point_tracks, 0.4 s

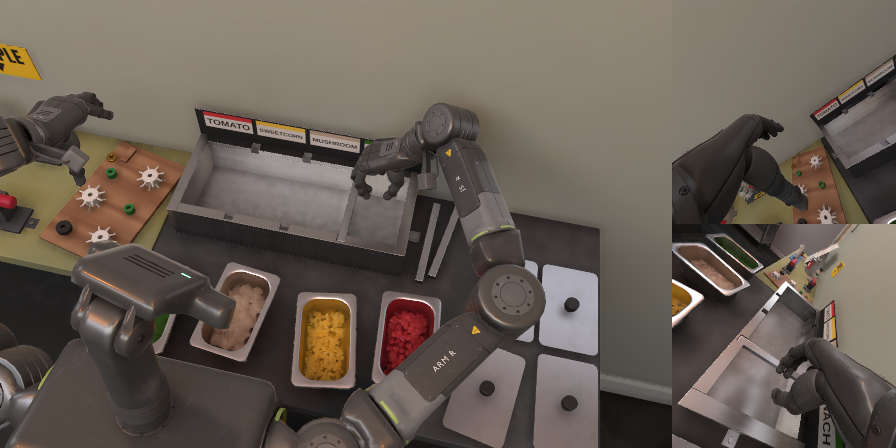R 78 -59 1179, -1 55 83, -97 -20 12, 22, tips 15 28 124, 23 65 125, 7 65 125, -10 41 66, -22 40 59. L -387 -124 992, 6 32 95, -22 93 -30, 96, tips 15 12 123, 21 -106 124, 4 -106 125, -13 -107 122, -28 -104 102. Base. Camera 1077, 1 -55 -84
0: (381.2, 150.2, 1.079)
1: (387.4, 193.8, 1.176)
2: (365.5, 189.4, 1.182)
3: (0.015, 0.028, 0.124)
4: (0.023, 0.065, 0.125)
5: (0.007, 0.065, 0.125)
6: (-0.010, 0.041, 0.066)
7: (-0.022, 0.040, 0.059)
10: (55.0, 107.2, 0.878)
11: (78.8, 177.8, 0.974)
12: (103.3, 112.6, 1.009)
13: (0.015, 0.012, 0.123)
14: (0.021, -0.106, 0.124)
15: (0.004, -0.106, 0.125)
16: (-0.013, -0.107, 0.122)
17: (-0.028, -0.104, 0.102)
base: (0.000, 0.000, 0.000)

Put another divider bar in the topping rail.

0: (434.3, 160.7, 1.073)
1: (436.4, 204.0, 1.170)
2: (414.3, 198.3, 1.177)
4: (0.023, 0.065, 0.126)
7: (-0.021, 0.039, 0.060)
10: (55.6, 107.6, 0.878)
11: (79.2, 178.0, 0.974)
12: (103.7, 112.8, 1.009)
